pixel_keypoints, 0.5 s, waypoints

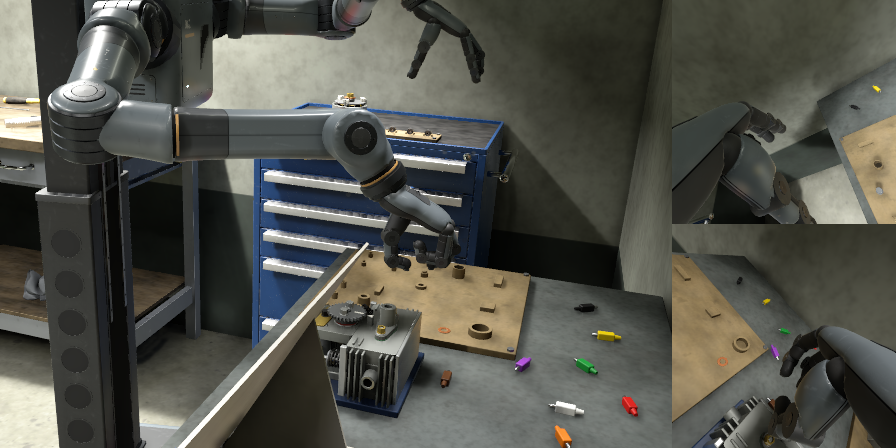R 118 67 1039, -5 94 33, 100 5 0, 11, tips 17 27 108, 26 66 109, 6 44 75, -13 40 67. L 204 -283 1373, -4 95 32, -99 -7 7, 96, tips 17 13 122, 29 -106 123, 6 -107 125, -18 -107 121. Base. Camera 522, 4 -95 -32

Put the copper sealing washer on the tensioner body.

R615491583598602575616600583t500500500i500500500m500500500r500500500 L613176500 B500500500
